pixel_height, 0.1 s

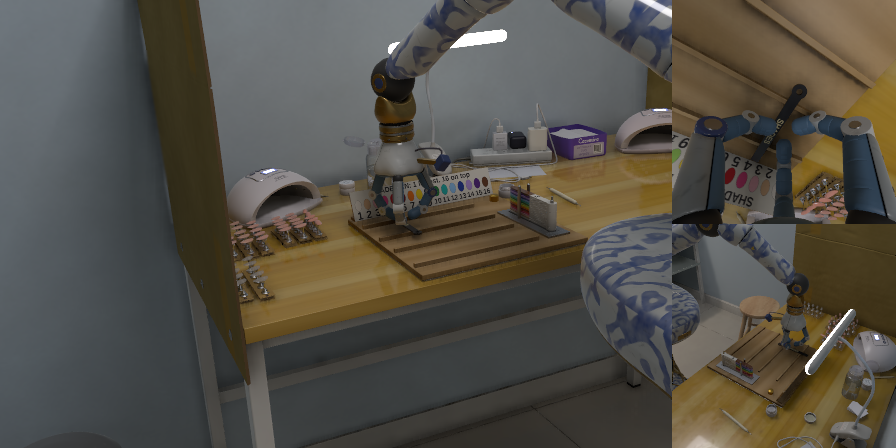R 86 445 1265, 2 100 0, -94 2 -35, 20, tips 0 -18 133, 16 9 133, -16 9 132. Base. Camera 477, -2 33 94, 100 8 0

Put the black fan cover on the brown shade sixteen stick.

R402221030500500500501t500500500i500500500m500500501 B500500500
